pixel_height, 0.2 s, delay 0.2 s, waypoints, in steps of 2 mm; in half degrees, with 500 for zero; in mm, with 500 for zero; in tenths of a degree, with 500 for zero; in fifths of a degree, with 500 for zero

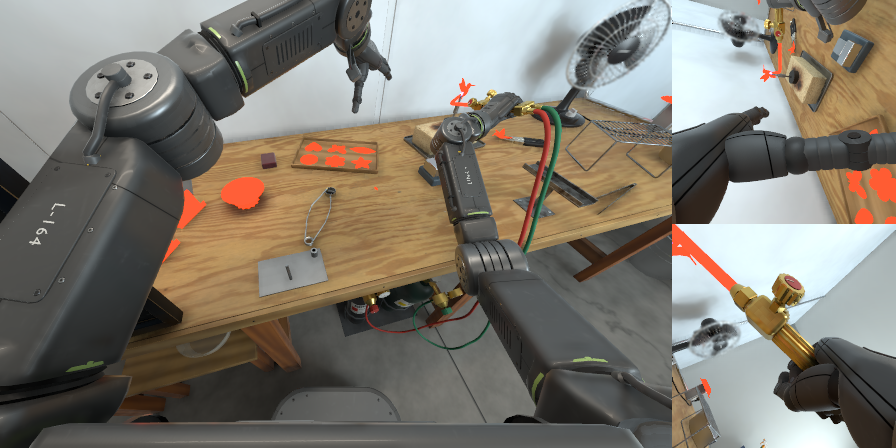R 440 244 566, 92 36 15, 25 -84 49, 0, tips 20 54 91, 17 37 54, 4 34 54, -9 31 49, -18 30 46. L 44 177 574, -29 80 53, -87 1 -49, 81, tips 89 15 58, 23 -120 82, 4 -129 86, -15 -122 82, -33 -103 72. Base. Head 0 49. Camera 1240, 0 75 66, 100 0 0

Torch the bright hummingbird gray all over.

R513116498500500501500t501510493i500500498m500501500r499504498l500502497 L354084531500501500500t500500500i500500500m500500500r500499499l499501501 B500500500
